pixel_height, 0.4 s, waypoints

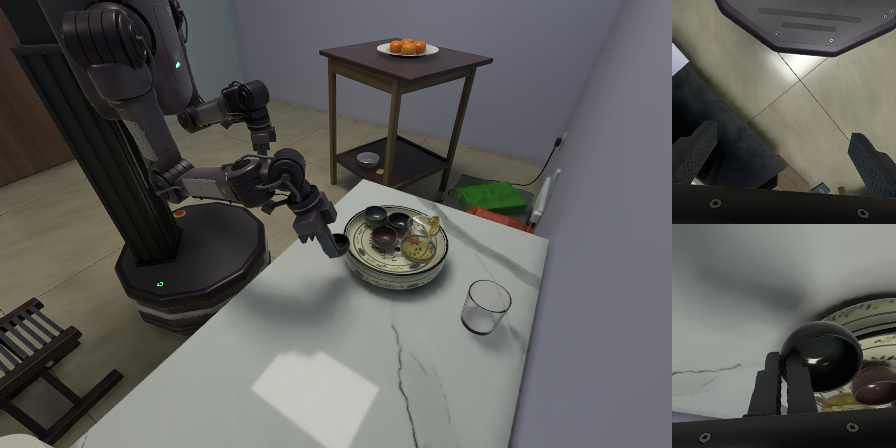R -11 493 499, 40 91 -11, 16 5 99, 5. L -223 486 870, 0 100 0, -21 0 98, 110. Camera 609, 0 64 77, 100 1 0

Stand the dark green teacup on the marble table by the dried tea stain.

R284308093499462510496 L264163123500500500500
